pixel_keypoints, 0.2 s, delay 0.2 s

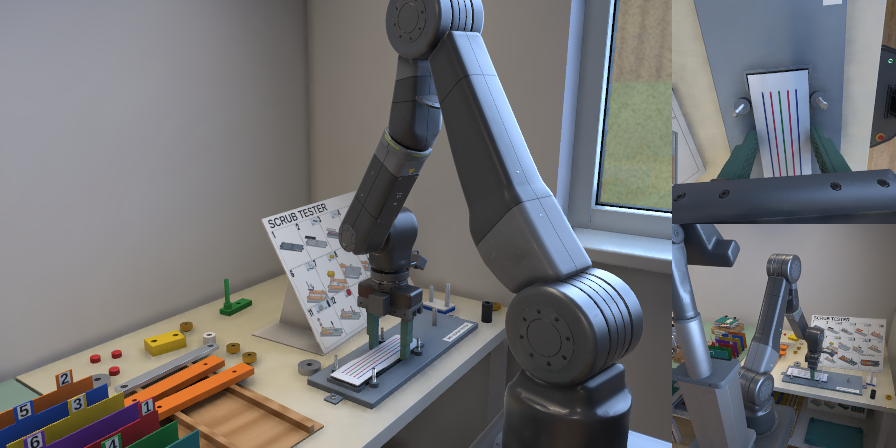R 97 226 1086, 1 97 23, 79 14 -60, 57. Base. Camera 508, -1 -97 -24

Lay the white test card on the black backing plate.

R552590500533674502572692498 B500500500
